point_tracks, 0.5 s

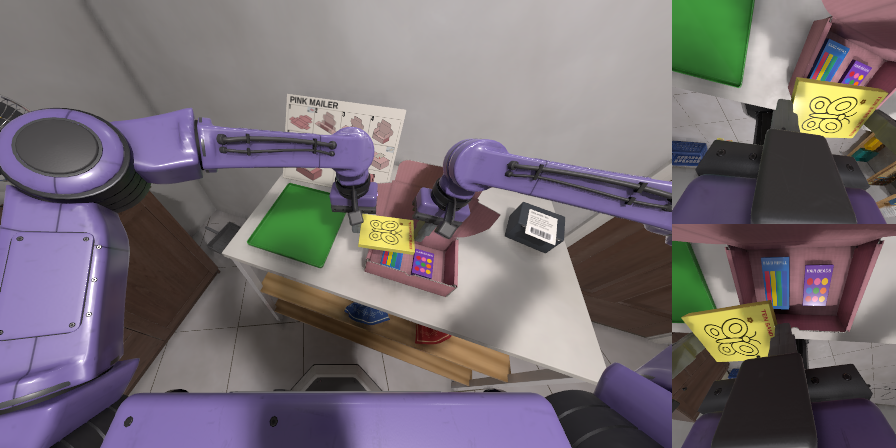R 198 24 535, -13 59 80, 98 22 0, 0. L 51 4 552, 12 63 77, 98 6 -21, 0. Base. Head 0 52. Camera 610, 0 -61 -79
0: (444.3, 199.4, 0.439)
1: (414.0, 232.3, 0.535)
2: (422.2, 234.1, 0.535)
10: (352.5, 188.5, 0.459)
11: (359.7, 225.0, 0.550)
12: (351.6, 224.5, 0.554)
base: (0.000, 0.000, 0.000)
head: (-0.001, 0.909)

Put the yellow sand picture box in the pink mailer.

0: (444.5, 199.4, 0.439)
1: (413.9, 232.3, 0.534)
2: (422.0, 234.2, 0.534)
10: (353.1, 188.4, 0.459)
11: (360.6, 225.0, 0.549)
12: (352.5, 224.5, 0.553)
base: (0.000, 0.000, -0.001)
